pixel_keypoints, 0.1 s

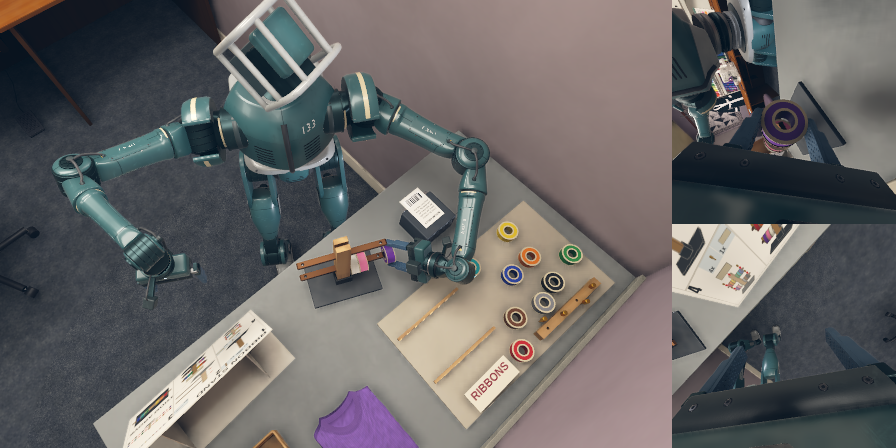R -384 143 1095, 1 41 91, -98 17 -6, 110. L 153 82 1256, -76 -18 62, 19 86 47, 57. Base. Camera 1274, -1 -41 -91

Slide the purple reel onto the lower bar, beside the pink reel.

R325562500 L586559499550559497546529500 B500500500
